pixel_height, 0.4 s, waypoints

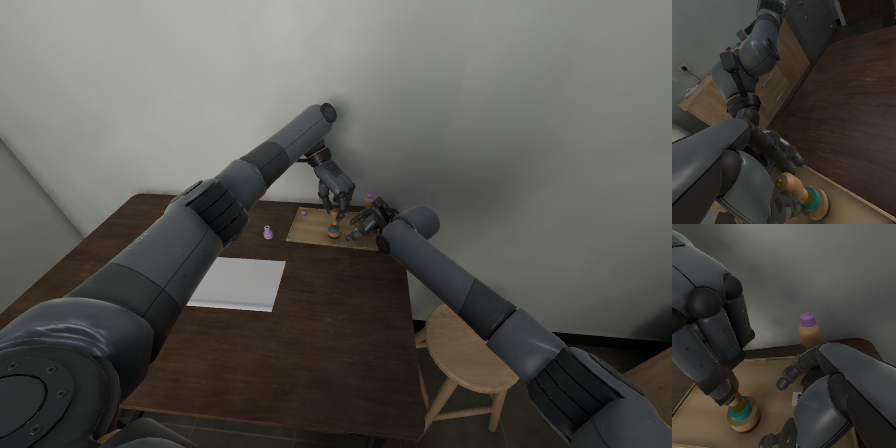R 50 517 563, -73 67 12, 27 12 96, 33, tips 17 12 124, 27 80 125, 6 44 75, -13 40 66. L -2 462 572, 0 100 -1, -80 1 59, 10, tips 16 -28 123, 25 -63 125, 6 -45 63, -14 -43 56. Base. Head 21 41. Camera 553, 0 66 75, 100 0 0

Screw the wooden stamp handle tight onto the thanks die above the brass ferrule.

R353229036500500500501t500500500i500500500m500500500r500500500 L334211091500500500506t500505500i501494500m500500500r500500501 B500500500 E501500
